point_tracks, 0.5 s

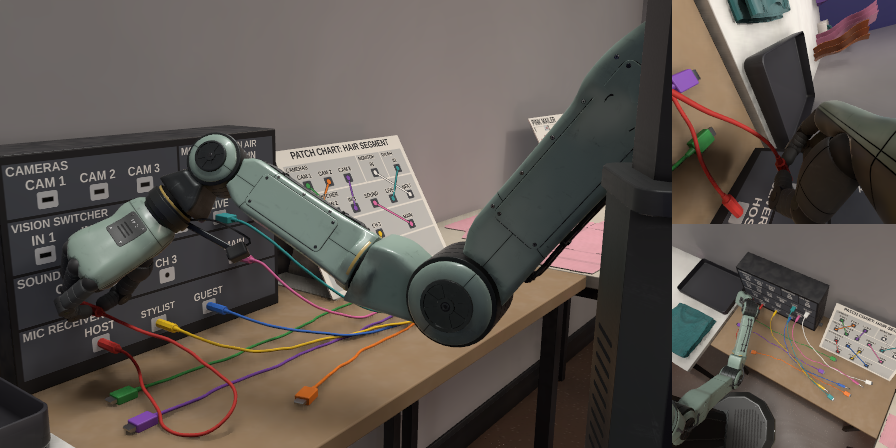R -325 115 919, -49 67 56, -62 17 -76, 1, tips 22 40 128, 24 68 131, 8 54 76, -13 52 67. Base. Camera 1205, 0 -98 -22
0: (117.2, 251.4, 0.852)
1: (95.1, 308.3, 0.927)
2: (80.5, 312.7, 0.911)
3: (0.022, 0.040, 0.128)
4: (0.024, 0.068, 0.131)
5: (0.008, 0.054, 0.076)
6: (-0.013, 0.052, 0.067)
base: (0.000, 0.000, 0.000)

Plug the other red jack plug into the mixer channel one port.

0: (114.6, 250.4, 0.856)
1: (92.3, 307.3, 0.930)
2: (78.7, 311.3, 0.915)
3: (0.023, 0.046, 0.126)
4: (0.025, 0.063, 0.128)
6: (-0.013, 0.052, 0.068)
